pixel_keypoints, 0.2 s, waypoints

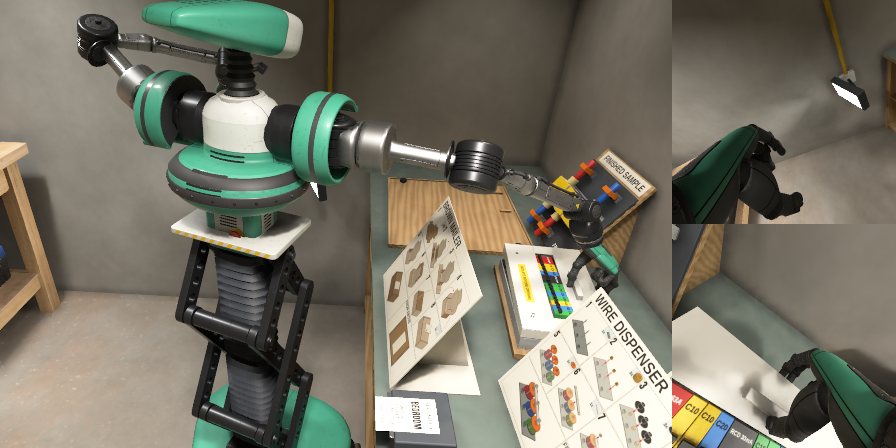R 622 156 1233, -23 86 47, 96 26 -2, 53, tips 15 12 125, 24 80 126, 6 80 125, -10 43 56, -22 42 51. L -320 -346 1593, -1 87 49, 19 49 -85, 38, tips 15 -10 124, 16 -83 126, 7 -44 74, -10 -41 66, -21 -39 59. Base. Camera 826, 3 -87 -49

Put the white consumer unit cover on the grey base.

R769532500735587500757596500t501522497i499489499m500490498r500500500l500500500 L397283501401342503400336498t499500500i500499500m500500500r500500499l501500499 B500500500
